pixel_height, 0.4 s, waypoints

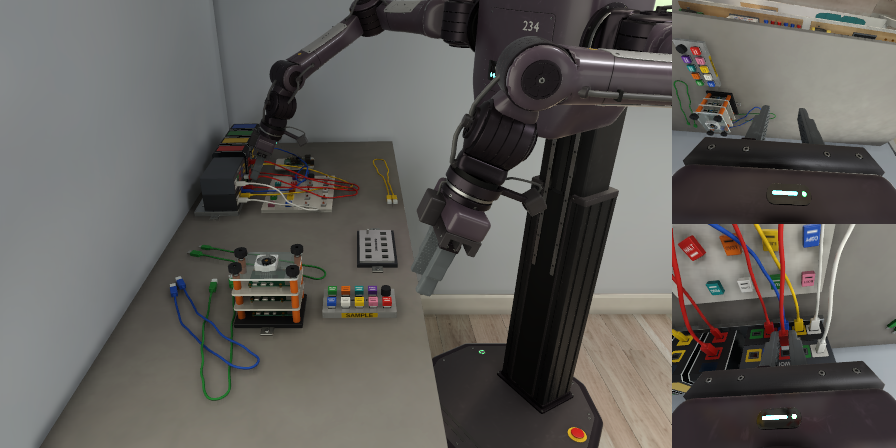R -239 550 1345, -41 91 1, -3 0 -100, 13. L 106 391 584, -38 93 0, 0 -1 -100, 40. Base. Camera 640, -1 47 88, 100 3 0

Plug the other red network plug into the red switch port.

R251172093501501500488 L423274249500500500500 B500500500
